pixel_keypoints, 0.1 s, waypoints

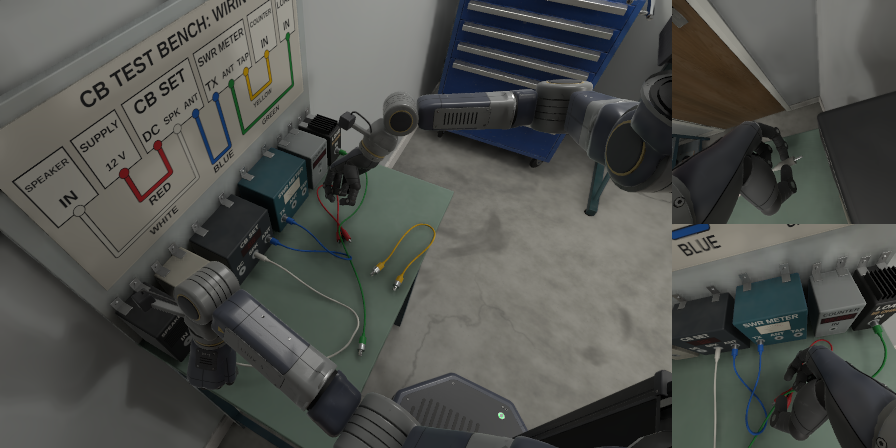R 3 -41 846, -21 97 15, -58 -25 78, 12, tips 17 28 106, 17 66 108, 6 43 74, -10 40 66, -21 39 60. L -221 247 710, -3 22 97, 18 -96 23, 0, tips 20 -35 106, 23 -55 108, 6 -45 63, -11 -43 56, -22 -42 51. Base. Camera 1602, -1 -60 -80

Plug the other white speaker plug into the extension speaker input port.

R512391500505473497495469503t500501500i500500500m500500500r500500499l500500500 L359710499383689499381706500t502488493i498510493m500500500r500501500l501501501 B500500500
